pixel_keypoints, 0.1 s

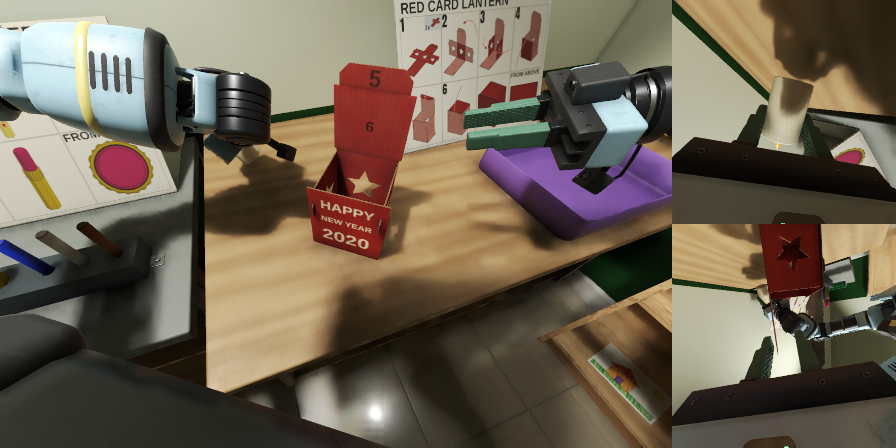R 168 -113 297, -94 1 35, -19 83 -53, 31. L -207 -173 507, -42 -14 90, -58 80 -15, 47. Base. Head 14 51. Camera 1145, 0 -63 -77

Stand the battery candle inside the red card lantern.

R771332501 L403372512389383505411359500 B500500500
